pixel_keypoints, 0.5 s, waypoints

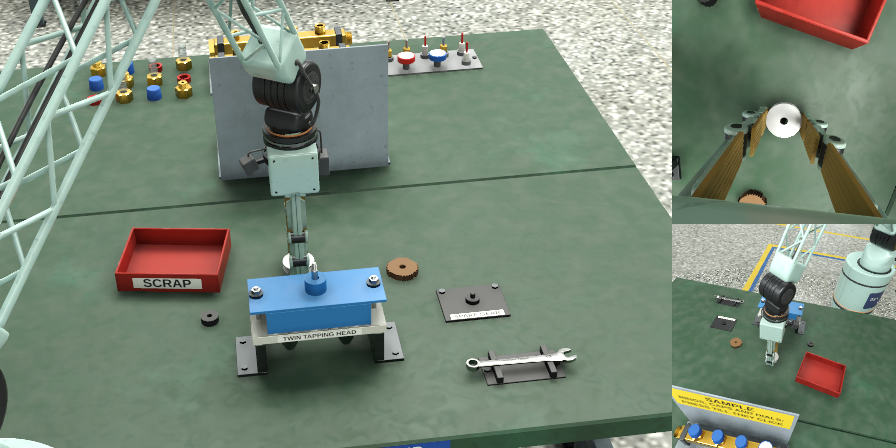R -67 55 1883, 3 82 56, -10 -56 82, 54. Base. Camera 1137, -3 -82 -57

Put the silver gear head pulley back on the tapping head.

R457415466463520469460489466 B500500500
